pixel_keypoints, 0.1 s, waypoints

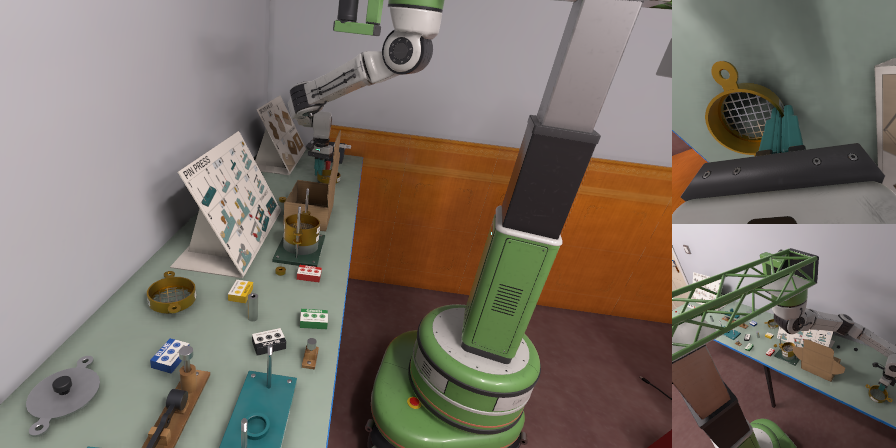R -76 -224 1708, -10 89 44, -95 -22 24, 4. Base. Camera 586, 10 -89 -44

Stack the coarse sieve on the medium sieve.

R484380498483421499480419498 B500500500
